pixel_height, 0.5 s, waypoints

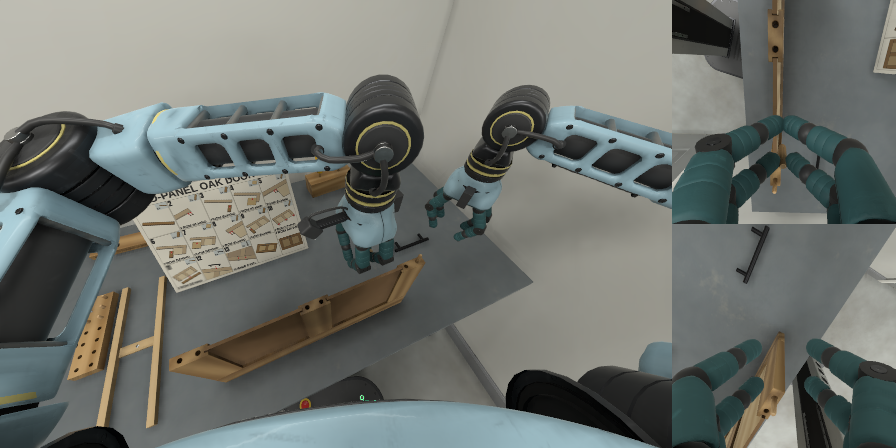R 239 367 296, 0 100 -1, 78 0 -63, 36, tips 19 -26 131, 19 26 131, -19 26 131, -19 -26 131. L 40 324 195, 0 100 0, -40 0 92, 0, tips 19 6 130, 19 -7 130, -19 -11 131, -19 9 131. Base. Camera 666, 0 78 63, 100 0 0

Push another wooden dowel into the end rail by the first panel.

R449222299500500500501t500500500i500500500m500500500r500499500 L359253342t500498500i500503499m500506498r500495498 B504477499
